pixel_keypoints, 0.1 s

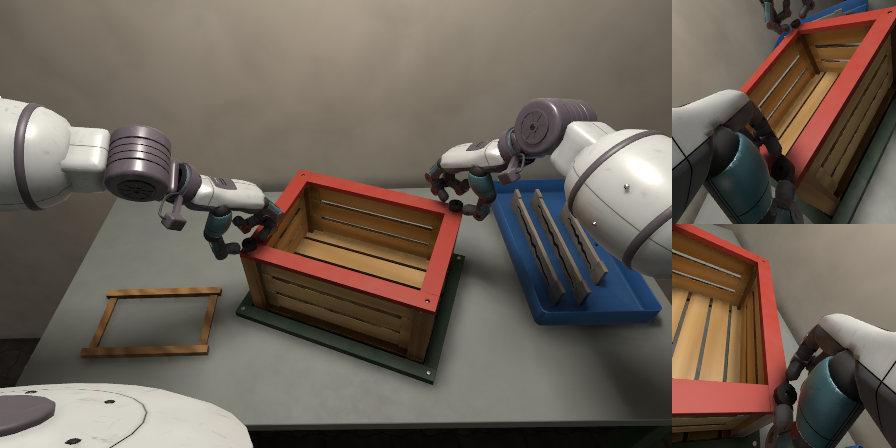R 234 -35 833, 4 70 71, -66 -52 55, 20, tips 24 30 134, 25 86 136, 9 54 93. L -159 38 782, 4 72 70, -81 43 -40, 20, tips 25 -30 133, 25 -87 135, 9 -54 92. Base. Camera 764, -3 -71 -71

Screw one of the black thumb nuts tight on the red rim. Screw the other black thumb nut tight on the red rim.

R628397503625477507609468497t500499500i500500500m500500499 L400457498405540495421520503t500500500i500500500m500500500 B500500500
